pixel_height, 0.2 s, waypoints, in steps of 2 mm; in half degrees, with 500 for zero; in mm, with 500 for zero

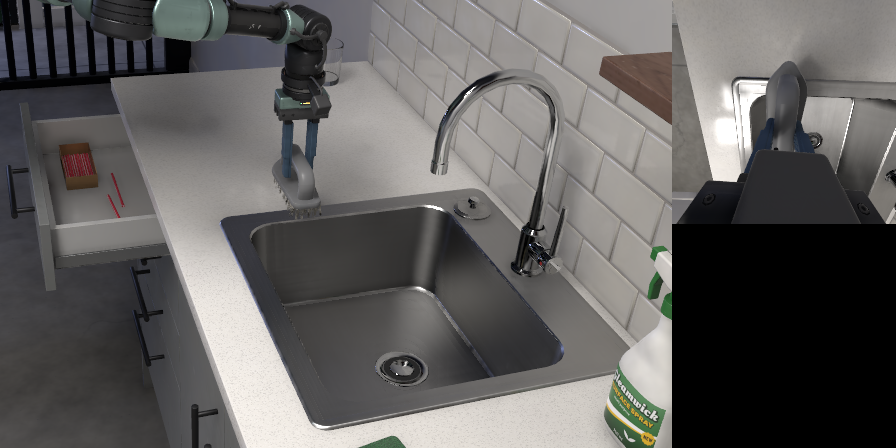R -11 736 1375, -1 100 1, 96 0 28, 25. Camera 1764, 4 52 85, 100 -7 0

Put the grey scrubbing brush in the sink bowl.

R309185512500500500475
